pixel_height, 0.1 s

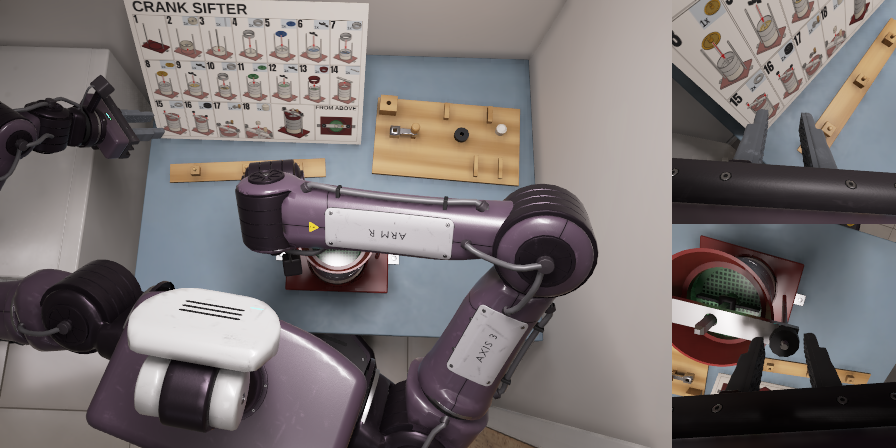R -78 874 210, 0 100 0, -95 0 -30, 37. L -350 984 435, 52 78 36, 58 -1 -82, 29. Base. Camera 1109, 0 97 24, 100 0 0

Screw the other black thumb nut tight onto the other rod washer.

R292221267500489500500 L150124126500500500500 B500500500
